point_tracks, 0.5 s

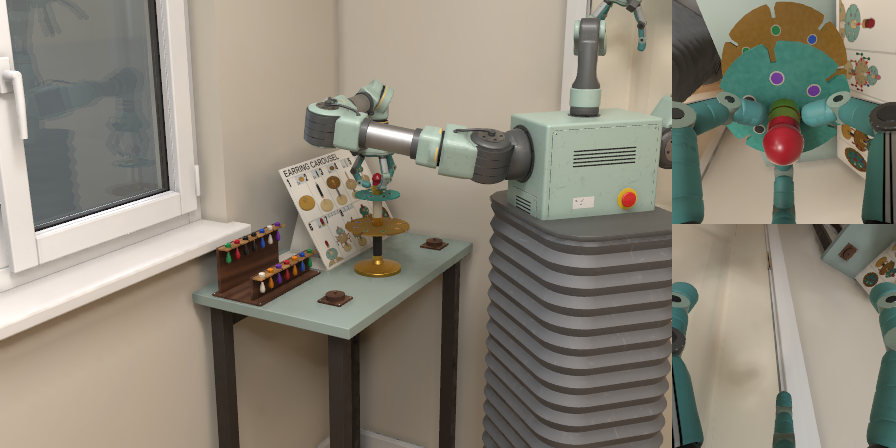R 649 -452 1925, -9 76 65, -84 -40 36, 142, tips 0 -82 147, 71 41 147, -71 41 147. L 108 -94 2118, 2 96 28, -98 -4 22, 33, tips 0 24 132, 21 -12 132, -21 -12 133. Base. Camera 729, -2 -96 -28
0: (623.2, -14.3, 1.848)
1: (640.4, 44.4, 1.896)
2: (574.9, 22.8, 1.955)
3: (0.000, -0.082, 0.147)
4: (0.071, 0.041, 0.147)
5: (-0.071, 0.041, 0.147)
10: (376.0, 141.9, 2.085)
11: (366.3, 186.8, 2.124)
12: (386.2, 187.4, 2.113)
13: (0.000, 0.024, 0.132)
14: (0.021, -0.012, 0.132)
15: (-0.021, -0.012, 0.133)
base: (0.000, 0.000, 0.000)

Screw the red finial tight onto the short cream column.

0: (623.2, -14.3, 1.848)
1: (640.4, 44.5, 1.897)
2: (574.9, 22.8, 1.955)
10: (376.4, 141.9, 2.084)
11: (372.6, 189.3, 2.095)
12: (380.3, 184.8, 2.141)
